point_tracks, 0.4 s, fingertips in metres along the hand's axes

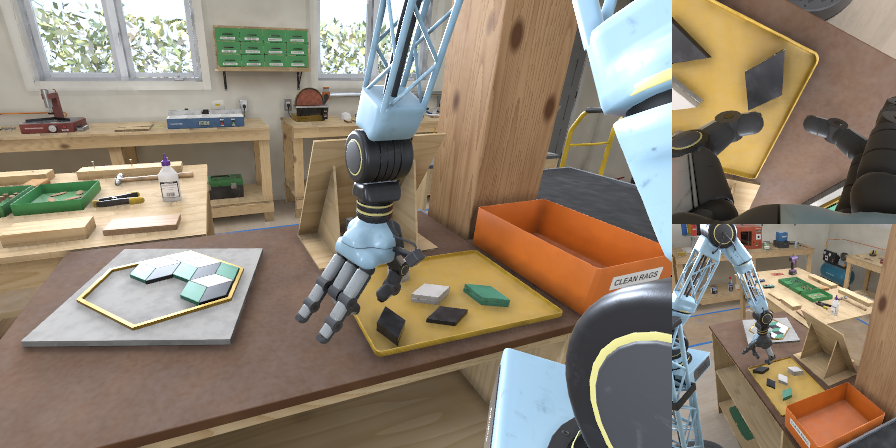R 59 149 666, -2 92 40, -80 23 -56, 46, tips 0 -36 158, 30 122 160, 0 33 161, -30 123 159. Base. Camera 1329, 1 -92 -39
0: (371.1, 245.5, 0.618)
1: (380.2, 297.4, 0.684)
2: (353.5, 310.0, 0.647)
3 thumb: (0.000, -0.036, 0.158)
4 index: (0.030, 0.122, 0.160)
5 middle: (0.000, 0.033, 0.161)
6 ring: (-0.030, 0.123, 0.159)
base: (0.000, 0.000, 0.000)

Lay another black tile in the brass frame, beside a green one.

0: (395.4, 249.4, 0.607)
1: (403.8, 302.2, 0.672)
2: (376.6, 314.9, 0.636)
3 thumb: (0.000, -0.037, 0.158)
4 index: (0.030, 0.125, 0.156)
6 ring: (-0.030, 0.125, 0.156)
